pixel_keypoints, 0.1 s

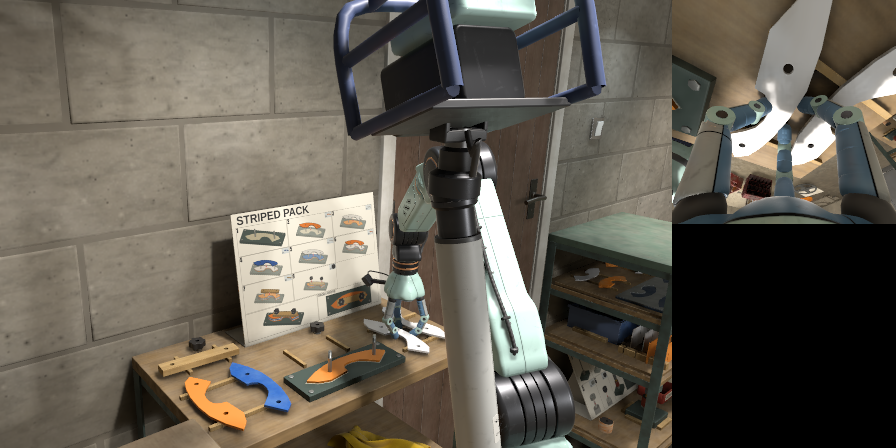R 157 253 1373, -2 96 27, 76 -16 63, 32, tips 0 -23 147, 22 13 147, -21 13 147. Base. Camera 1480, 2 -96 -27

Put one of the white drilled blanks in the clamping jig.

R567586500560659505569654496t500509496i487492495m510493495
